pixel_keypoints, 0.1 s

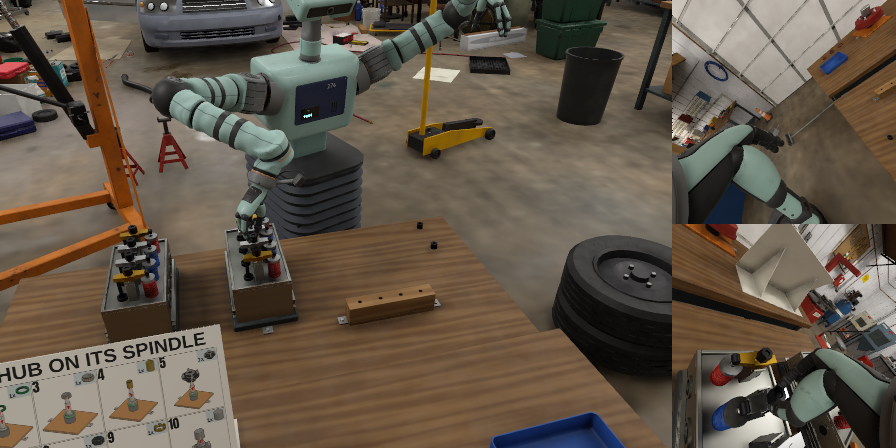R -189 28 1176, 1 85 53, -63 41 -65, 4, tips 8 28 103, 14 51 105, 6 37 53. L 410 -523 1385, 1 85 53, -57 -43 70, 81, tips 13 10 103, 18 -89 104, 3 -90 105. Base. Camera 834, -1 -85 -53

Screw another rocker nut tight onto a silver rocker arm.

R411447500420514499413519504t508517494i502483493m500500500 L657141500636205500665214500 B500500500
